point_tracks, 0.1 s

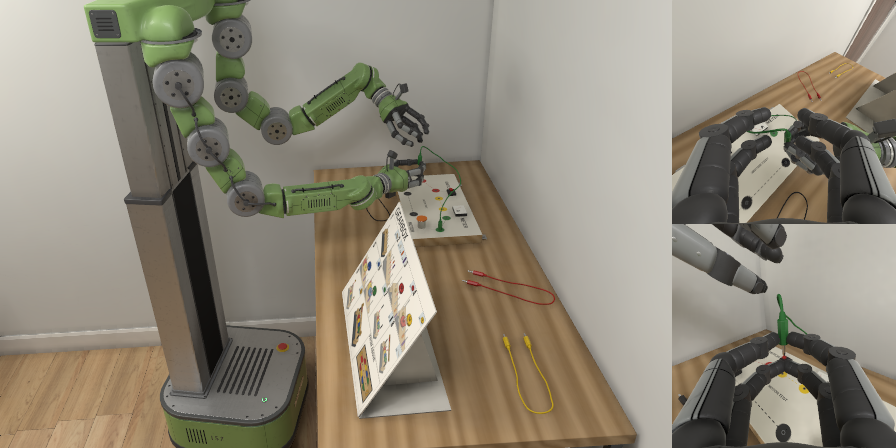R 243 -163 1800, 71 -31 62, 70 33 -63, 6, tips 18 -11 146, 18 11 146, -18 5 145, -18 -6 145. L 239 -257 1779, 61 75 -26, -67 33 -66, 29, tips 18 22 147, 18 -23 146, -18 -22 146, -18 22 146. Base. Camera 980, -5 -86 -51
0: (390.0, 178.9, 1.725)
1: (413.2, 166.9, 1.808)
2: (420.1, 169.3, 1.792)
3: (0.018, -0.011, 0.146)
4: (0.018, 0.011, 0.146)
5: (-0.018, 0.005, 0.145)
6: (-0.018, -0.006, 0.145)
10: (390.4, 106.9, 1.810)
11: (411.5, 137.4, 1.763)
12: (421.3, 133.5, 1.796)
13: (0.018, 0.022, 0.147)
14: (0.018, -0.023, 0.146)
15: (-0.018, -0.022, 0.146)
16: (-0.018, 0.022, 0.146)
base: (0.000, 0.000, 0.000)

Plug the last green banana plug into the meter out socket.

0: (389.9, 178.8, 1.724)
1: (413.9, 167.1, 1.806)
2: (419.1, 168.9, 1.793)
3: (0.018, -0.001, 0.142)
4: (0.018, -0.005, 0.139)
5: (-0.018, -0.009, 0.138)
6: (-0.018, 0.008, 0.138)
10: (386.8, 108.6, 1.815)
11: (407.5, 138.9, 1.767)
12: (417.5, 135.0, 1.798)
15: (-0.018, -0.023, 0.147)
